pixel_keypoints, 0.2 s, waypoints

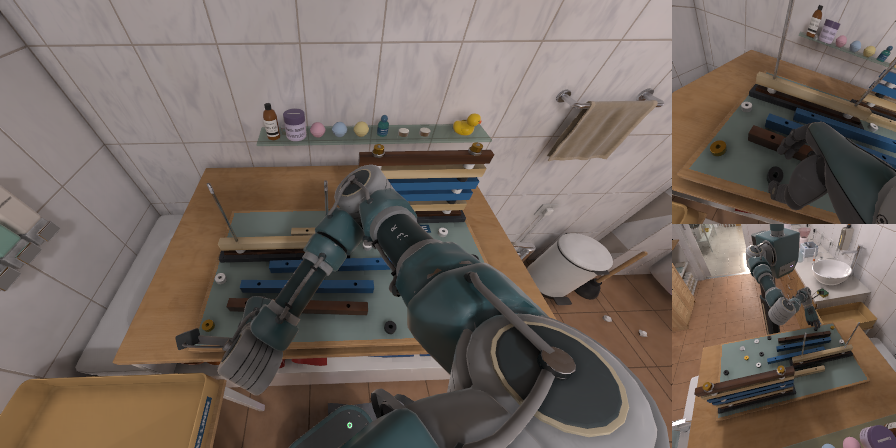R -198 234 588, -34 58 74, 9 -76 64, 40, tips 15 19 124, 23 74 125, 7 74 125, -10 41 66, -21 39 59. Base. Head -32 50. Camera 1519, 0 -65 -76

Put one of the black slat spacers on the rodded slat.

R422628528411675521420632527t500501500i500500500m500499500r500500499l500500500 B500499500 E502500
